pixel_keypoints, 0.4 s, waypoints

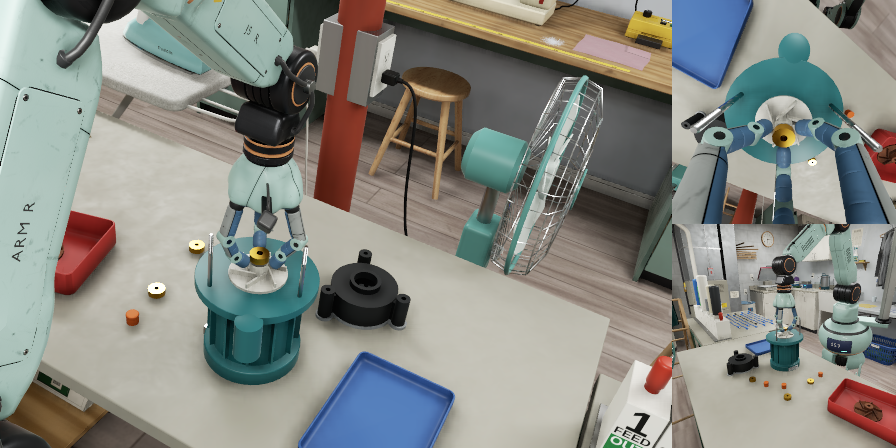R -100 37 883, -13 80 58, -90 -34 26, 31, tips 0 -24 147, 20 12 147, -20 11 146. Base. Camera 733, 13 -81 -58

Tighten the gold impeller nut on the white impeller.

R430426500442533522405547478t500500500i500499500m500500500 B500500500
